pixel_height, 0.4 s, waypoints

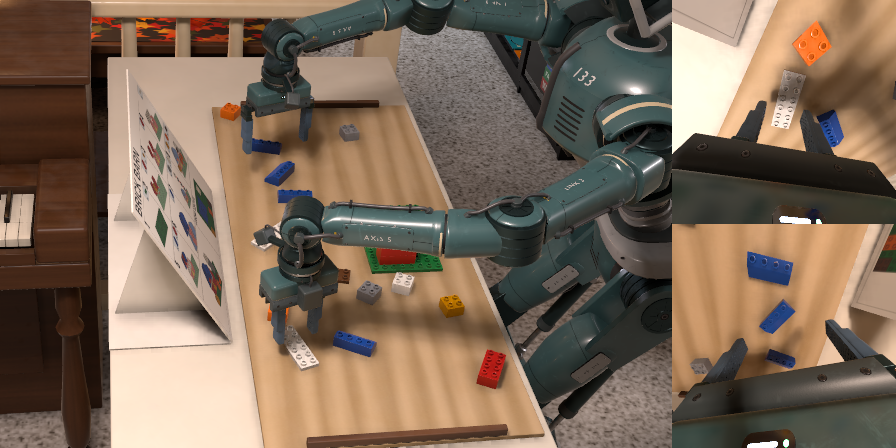R -16 1096 1753, 0 100 -1, -86 -1 -51, 110. L 39 1135 1268, 2 100 1, 87 -2 49, 48. Base. Camera 1189, 5 59 81, 100 -9 0

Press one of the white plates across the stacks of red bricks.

R275139093 L295331047499501501500 B500500500
